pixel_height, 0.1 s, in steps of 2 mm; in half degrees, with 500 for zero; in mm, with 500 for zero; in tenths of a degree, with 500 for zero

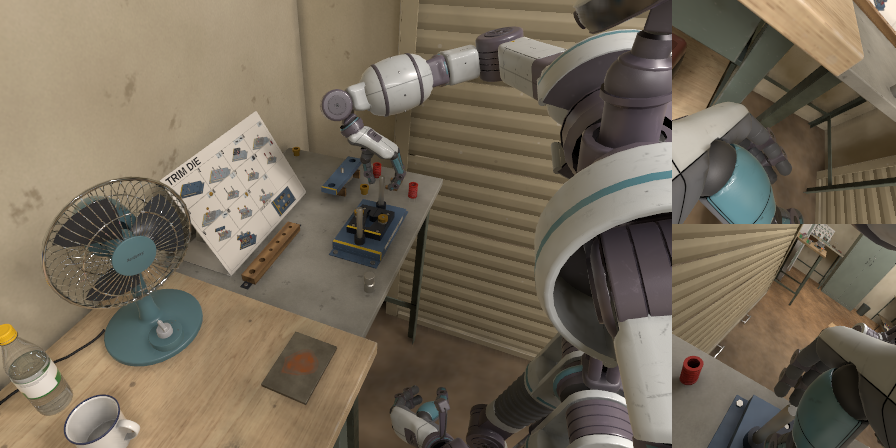R 106 703 1087, 5 100 -1, 90 -5 -44, 42, tips 21 26 153, 33 89 154, 9 89 154. L 167 917 546, 47 39 79, 84 -49 -25, 40, tips 21 -27 153, 30 -88 155, 6 -88 154. Base. Camera 1695, -2 62 78, 100 4 0

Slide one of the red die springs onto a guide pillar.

R382168513500502500499t500500500i500500500m500500500 L426394389t499500500 B500500500
